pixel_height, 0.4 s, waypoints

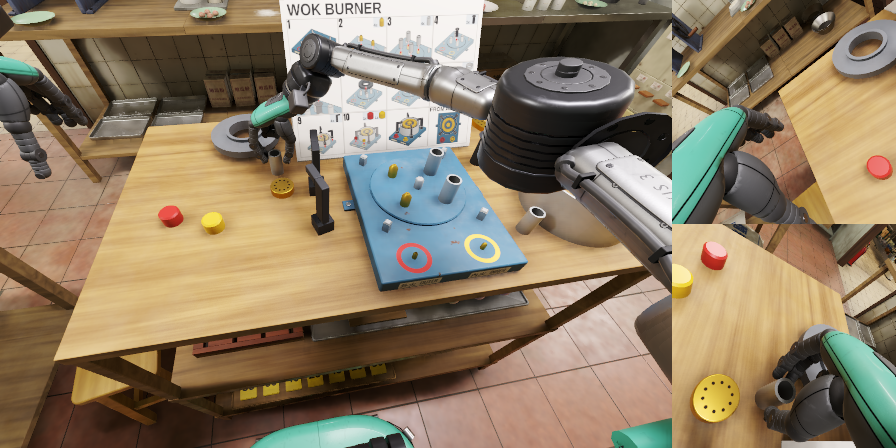R -117 383 489, 0 100 -2, -98 0 18, 28, tips 15 23 125, 24 67 125, 7 66 126, -10 40 66, -22 39 59. L -374 247 338, 0 100 0, 18 0 -98, 96, tips 15 12 123, 21 -106 124, 4 -106 125, -13 -107 122, -28 -104 102. Base. Head -10 42. Camera 425, 2 78 63, 100 -3 0

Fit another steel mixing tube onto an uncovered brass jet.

R274155042500500500491t500503500i500492500m500498499l501500500 L059140178 B500500500
